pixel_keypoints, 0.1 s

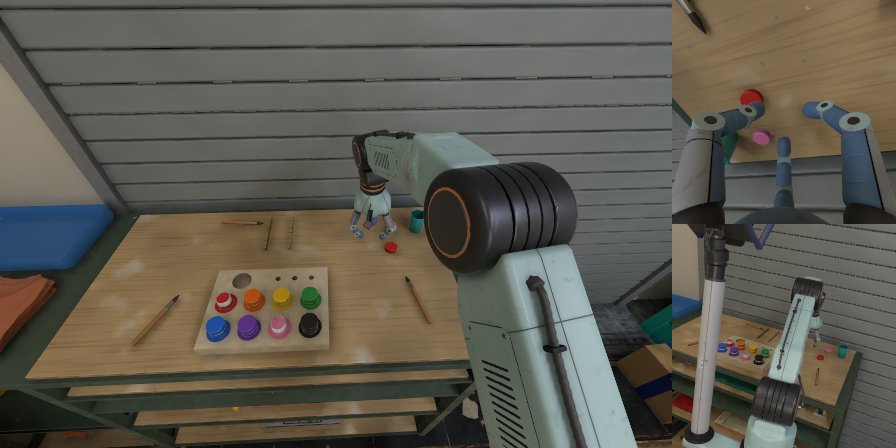R 100 16 761, 9 68 73, -75 -44 50, 50, tips 0 -33 147, 28 17 147, -29 17 147. Base. Camera 622, 0 -73 -69

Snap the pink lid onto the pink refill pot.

R548447552555505545535488543t500500500i500500500m500500500 B500500500
